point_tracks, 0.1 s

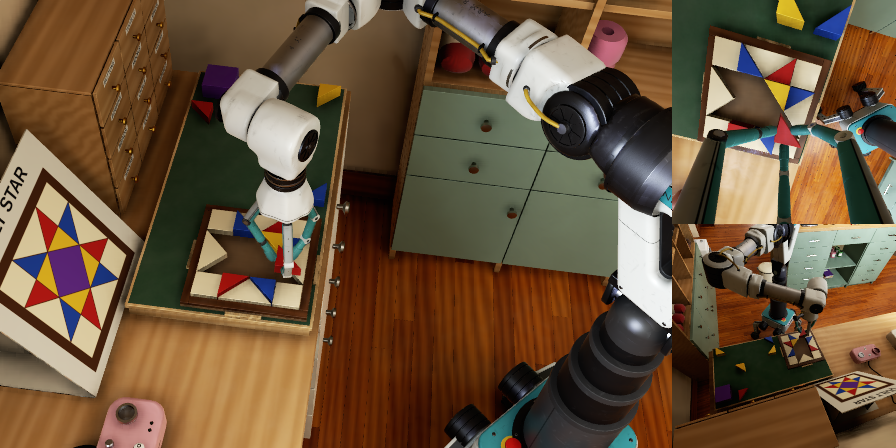R -86 60 1305, -6 62 79, 93 32 -18, 22, tips 0 -18 199, 15 8 199, -15 9 199. Base. Camera 1165, 6 -61 -79
0: (283.4, 213.5, 1.211)
1: (270.7, 255.2, 1.309)
2: (294.3, 263.8, 1.302)
3: (0.000, -0.018, 0.199)
4: (0.015, 0.008, 0.199)
5: (-0.015, 0.009, 0.199)
base: (0.000, 0.000, 0.000)

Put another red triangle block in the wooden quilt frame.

0: (283.7, 215.3, 1.214)
1: (275.2, 258.2, 1.311)
2: (290.5, 263.9, 1.306)
3: (0.000, -0.012, 0.196)
4: (0.004, 0.002, 0.195)
5: (-0.005, 0.004, 0.196)
